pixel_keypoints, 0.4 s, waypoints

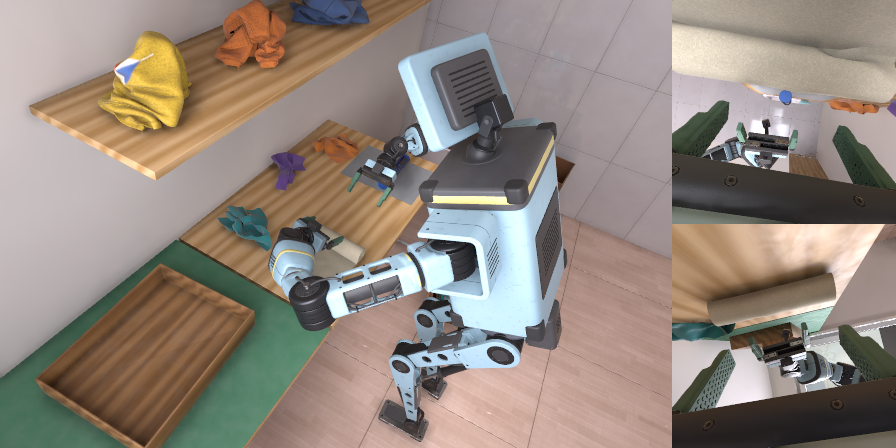R 99 -97 1583, -53 82 -20, 82 45 -34, 108. L -32 18 1498, 50 -18 85, -77 -54 34, 109. Base. Camera 1149, 10 -71 -69

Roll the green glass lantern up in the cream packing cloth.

R545415500 L469522501473494501505522500 B500500500
